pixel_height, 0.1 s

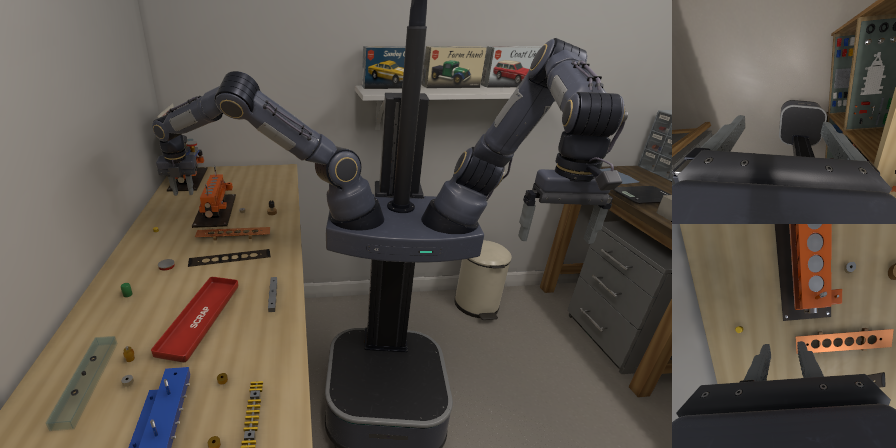R -497 541 1244, -2 99 16, 99 0 10, 38. L 417 376 671, 0 100 0, -100 0 7, 110. Base. Camera 697, 0 47 88, 100 -1 0

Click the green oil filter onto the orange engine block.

R175200144497500499500 L556234321500500500500 B500500500
